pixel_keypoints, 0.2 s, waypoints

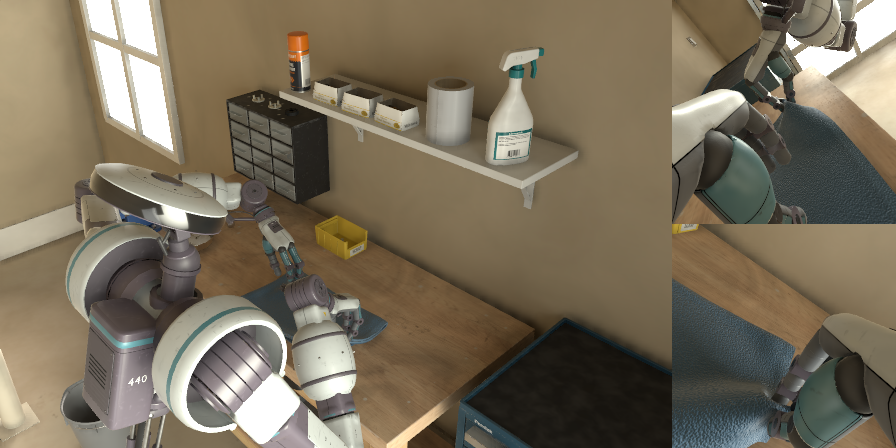R 24 299 1822, 10 83 55, 76 -42 50, 3, tips 21 39 154, 28 65 155, 6 59 153. L -153 147 1981, 17 92 36, -65 -17 74, 50, tips 22 -23 153, 30 -93 154, 6 -94 155. Camera 1255, -3 -86 -50

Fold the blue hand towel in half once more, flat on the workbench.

R498593510505649503510645500t501517496i501489497m500498500 L440517500440568502456577498t500500500i500500500m500500500
